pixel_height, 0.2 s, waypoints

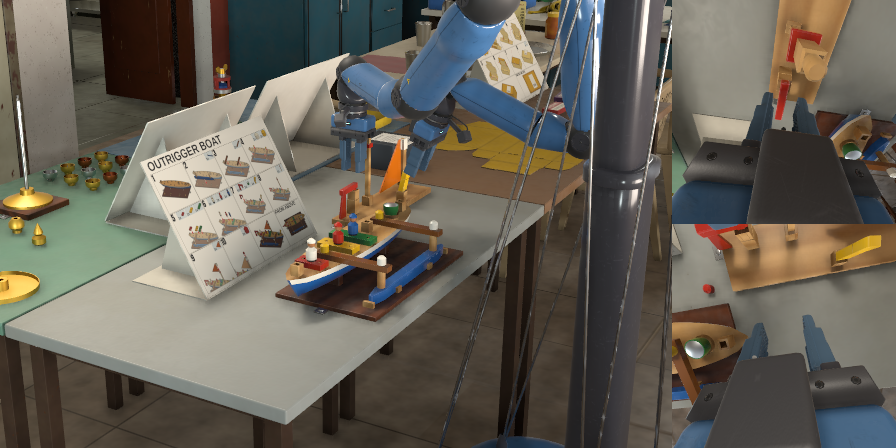R 185 760 2435, -29 94 17, 50 0 86, 45. L 39 768 2472, 0 100 0, 86 0 -52, 28. Base. Camera 901, 0 35 94, 100 0 0

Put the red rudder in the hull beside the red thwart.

L352175107500499501500 B500500500
